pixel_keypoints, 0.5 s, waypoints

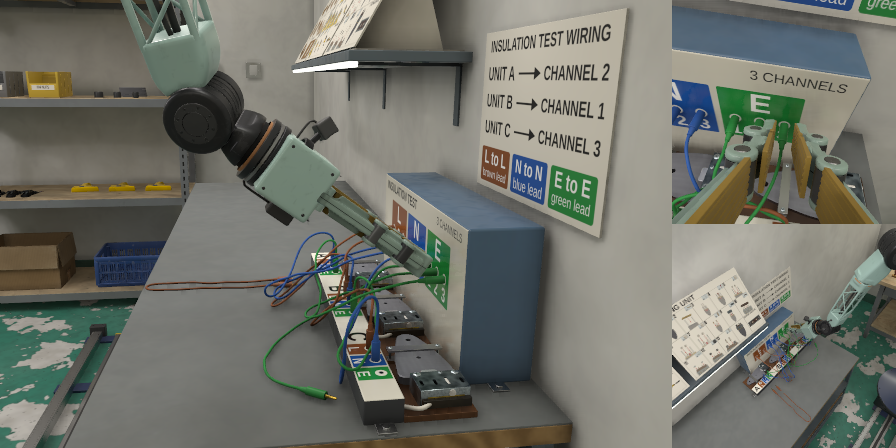R 103 45 826, 79 55 28, 16 24 -96, 21. Base. Camera 404, 1 -97 -24

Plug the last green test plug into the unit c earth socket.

R426438476497510467499521464 B500500500
